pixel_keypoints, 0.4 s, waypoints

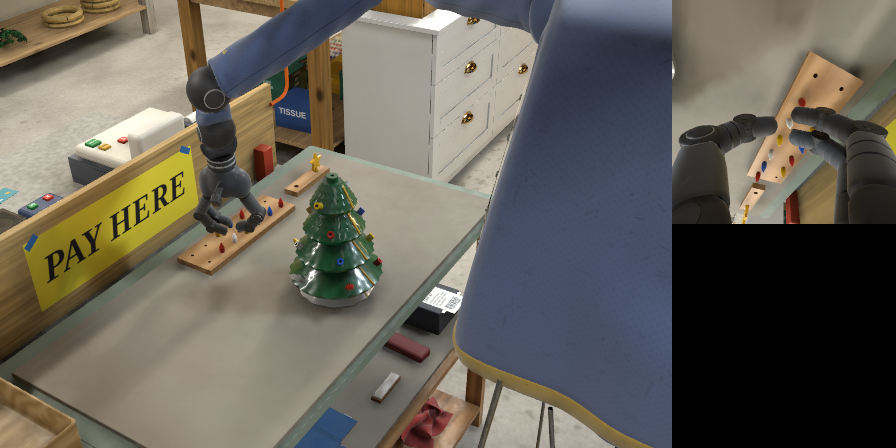R -229 11 1813, 5 76 65, -98 -9 18, 14, tips 0 -19 158, 15 18 161, -15 17 160. Base. Camera 1070, -3 -84 -54

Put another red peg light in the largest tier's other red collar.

R382458506394518510378512511t500501500i500500500m500500500 B500500500
